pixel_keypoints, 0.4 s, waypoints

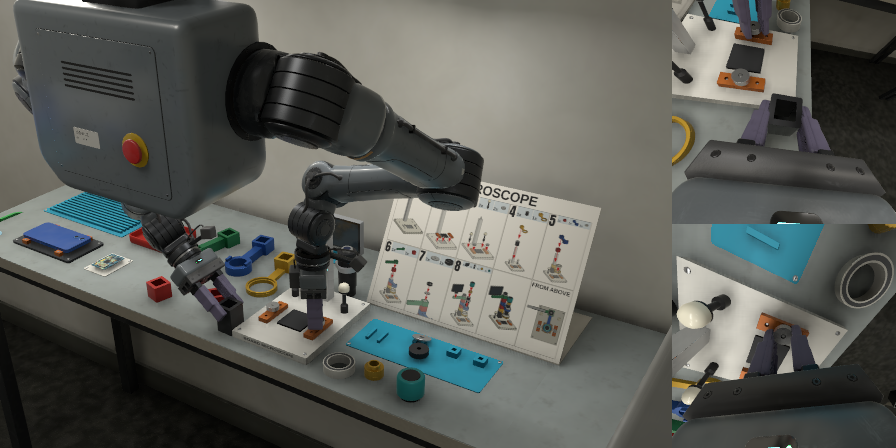R -40 186 1607, 2 90 44, 0 44 -90, 23. L -217 168 1641, 65 75 -15, -59 37 -72, 40. Base. Camera 914, -2 -90 -44

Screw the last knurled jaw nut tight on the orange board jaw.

R478558503486634496473641510 L355556500383631502400616498 B500500500
